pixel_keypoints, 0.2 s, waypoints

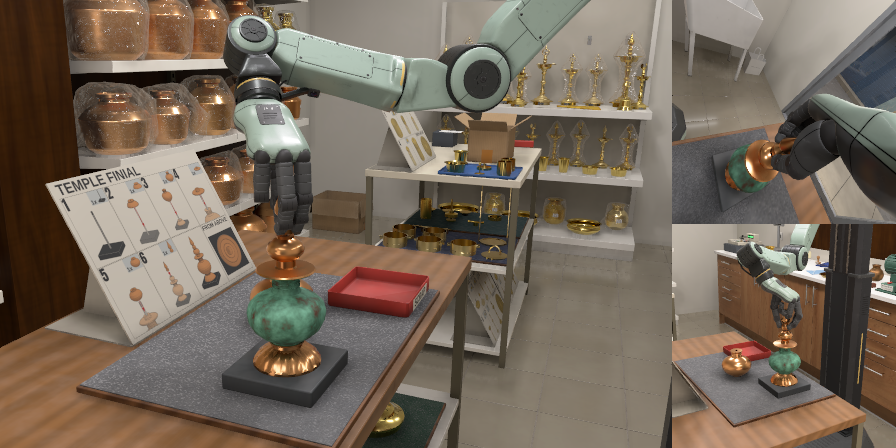R -70 -7 882, -2 97 25, 34 24 -91, 19, tips 20 35 149, 31 74 150, 8 74 150, -13 51 67. Camera 476, 1 -97 -26

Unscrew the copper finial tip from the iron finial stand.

R447362500445489493451495509t499512497i499493498m500495498r500499501
